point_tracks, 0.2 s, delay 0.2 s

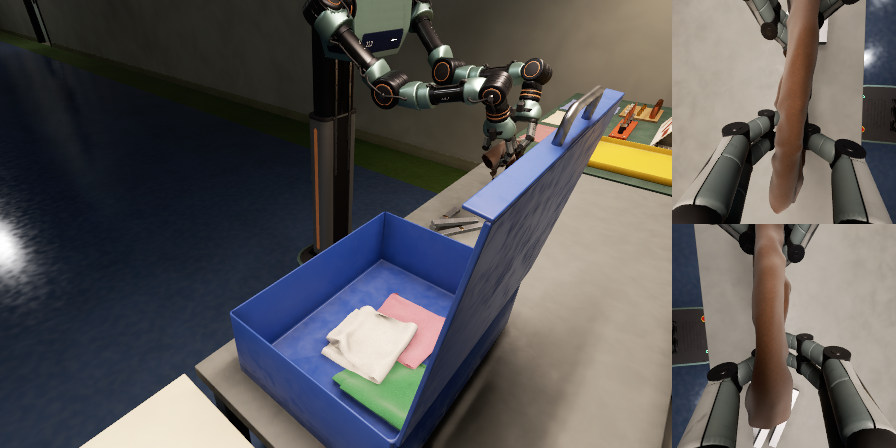R 498 -197 1185, 34 66 66, 71 28 -65, 0, tips 0 -9 143, 12 2 144, -12 2 144. L 569 -238 1248, -19 96 19, -74 -27 62, 0, tips 0 12 142, 12 0 145, -12 1 144. Base. Camera 1458, 0 -84 -54
0: (497.8, 124.5, 1.105)
1: (497.3, 157.1, 1.191)
2: (503.8, 158.2, 1.178)
3: (0.000, -0.009, 0.143)
4: (0.012, 0.002, 0.144)
5: (-0.012, 0.002, 0.144)
10: (525.3, 109.4, 1.226)
11: (511.5, 147.5, 1.255)
12: (517.9, 148.4, 1.242)
13: (0.000, 0.012, 0.142)
14: (0.012, 0.000, 0.145)
15: (-0.012, 0.001, 0.144)
base: (0.000, 0.000, 0.000)

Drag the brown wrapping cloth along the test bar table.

0: (497.8, 124.4, 1.105)
1: (497.2, 157.0, 1.192)
2: (503.8, 158.1, 1.179)
3: (0.000, 0.010, 0.133)
4: (0.012, -0.012, 0.136)
5: (-0.012, -0.013, 0.137)
10: (525.4, 109.0, 1.226)
11: (511.6, 147.1, 1.255)
12: (518.0, 148.0, 1.242)
13: (0.000, -0.006, 0.133)
14: (0.012, 0.017, 0.136)
15: (-0.012, 0.016, 0.136)
base: (0.000, 0.013, 0.005)
